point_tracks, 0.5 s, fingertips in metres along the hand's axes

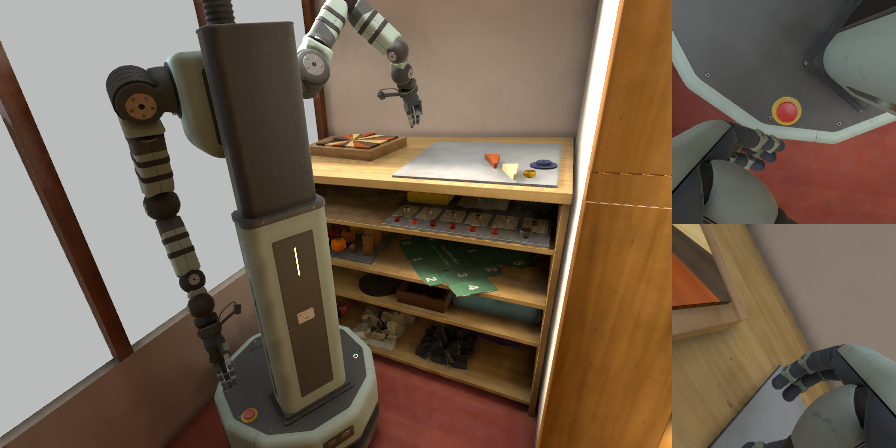R 284 -369 1320, 23 91 34, 41 -41 82, 46, tips 12 10 105, 20 69 105, 5 69 105, -8 34 55. L -279 400 963, 52 62 -58, 11 -73 -68, 81, tips 13 10 103, 18 -89 104, 3 -90 105, -11 -90 102. Base. Camera 1144, -10 -91 -40
0: (407.3, 87.8, 1.280)
1: (410.6, 123.6, 1.293)
2: (414.8, 120.3, 1.348)
3 thumb: (0.012, 0.010, 0.105)
4 index: (0.020, 0.069, 0.105)
5 middle: (0.005, 0.069, 0.105)
6 ring: (-0.008, 0.034, 0.055)
10: (215.4, 336.9, 1.033)
11: (228.8, 364.5, 0.929)
12: (231.8, 381.3, 0.997)
13 thumb: (0.013, 0.010, 0.103)
14 index: (0.018, -0.089, 0.104)
15 middle: (0.003, -0.090, 0.105)
16 ring: (-0.011, -0.090, 0.102)
base: (0.000, 0.000, 0.000)

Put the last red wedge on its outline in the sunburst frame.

0: (444.9, 85.6, 1.176)
1: (439.1, 125.1, 1.203)
2: (454.1, 121.5, 1.230)
10: (215.3, 336.9, 1.033)
11: (228.7, 364.5, 0.929)
12: (231.8, 381.3, 0.997)
